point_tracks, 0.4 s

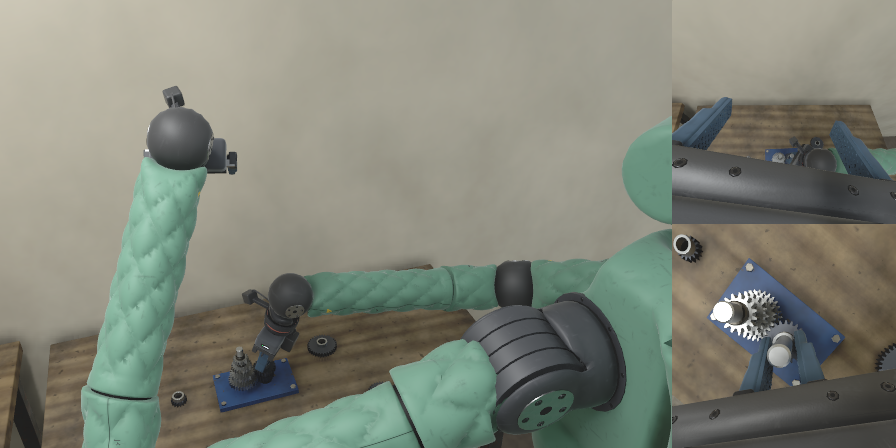R -154 294 1385, -31 74 60, 35 -49 79, 24. L -235 -94 1077, -12 9 99, 99 -1 12, 110. Camera 1852, -2 -86 -52
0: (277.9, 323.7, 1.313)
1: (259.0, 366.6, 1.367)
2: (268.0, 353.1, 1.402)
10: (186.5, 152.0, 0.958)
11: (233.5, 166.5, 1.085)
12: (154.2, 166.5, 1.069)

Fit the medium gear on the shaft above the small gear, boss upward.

0: (277.8, 323.3, 1.313)
1: (257.3, 368.6, 1.361)
2: (269.4, 350.5, 1.408)
10: (186.4, 152.2, 0.959)
11: (233.4, 166.6, 1.085)
12: (154.0, 166.6, 1.069)
